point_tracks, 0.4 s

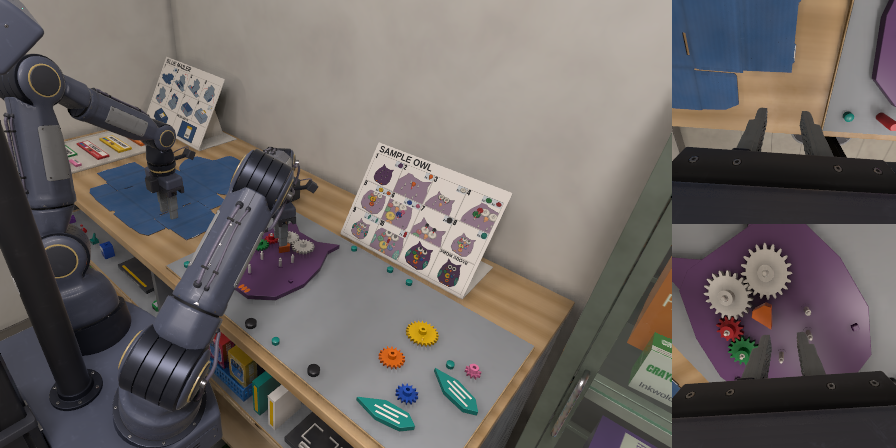R -149 36 1222, -5 83 56, 44 52 -73, 30. L -461 -36 1256, -7 84 54, 74 41 -54, 38. Base. Camera 799, 7 -83 -55
0: (278.7, 198.1, 1.156)
1: (276.4, 231.6, 1.241)
2: (282.9, 241.6, 1.204)
10: (162.0, 170.9, 1.191)
11: (173.8, 214.2, 1.241)
12: (162.3, 205.8, 1.272)
base: (0.000, 0.000, 0.000)

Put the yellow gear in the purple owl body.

0: (310.3, 211.8, 1.110)
1: (305.0, 245.7, 1.195)
2: (313.5, 256.3, 1.160)
10: (161.9, 170.8, 1.191)
11: (173.8, 214.1, 1.241)
12: (162.3, 205.8, 1.272)
